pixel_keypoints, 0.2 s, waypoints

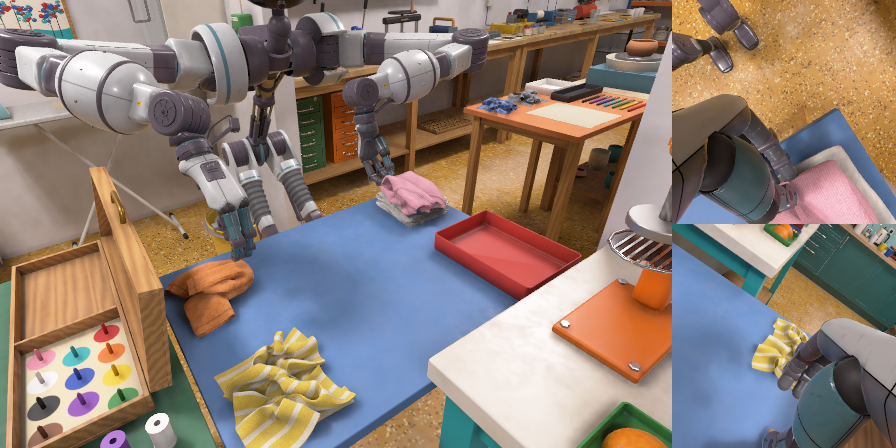R -193 33 795, 4 85 52, 56 42 -72, 50, tips 21 23 153, 29 93 155, 6 94 154. L 156 -141 1222, 47 84 -27, 30 -44 -85, 5, tips 21 -46 153, 30 -72 155, 6 -72 155. Base. Camera 585, -5 -86 -51

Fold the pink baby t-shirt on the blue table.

R388440500393513498406535503t500500500i501500500m500500500 L532380499554422496549432503t500506501i499498500m500497500 B500500500
